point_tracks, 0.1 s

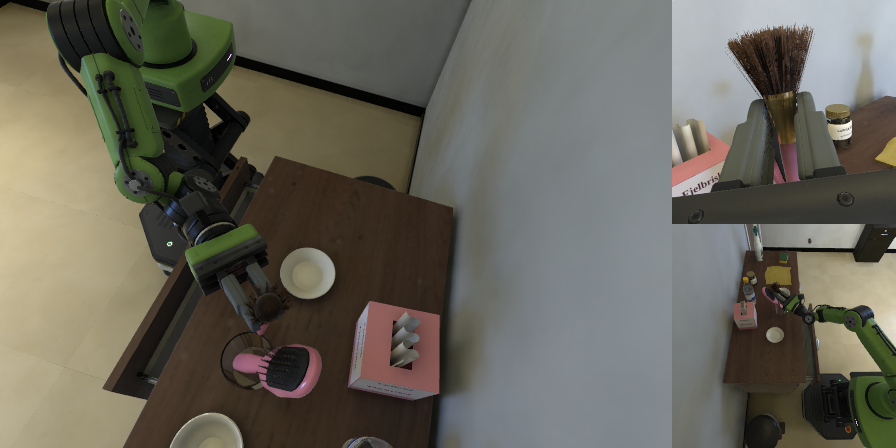R -89 108 415, 60 64 -49, -80 39 -46, 20. Camera 842, 11 -52 -85
0: (220.6, 245.8, 0.474)
1: (276.9, 303.0, 0.425)
2: (247.4, 319.9, 0.406)

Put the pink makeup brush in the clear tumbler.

0: (216.4, 255.2, 0.474)
1: (264.5, 315.9, 0.416)
2: (249.3, 324.8, 0.407)
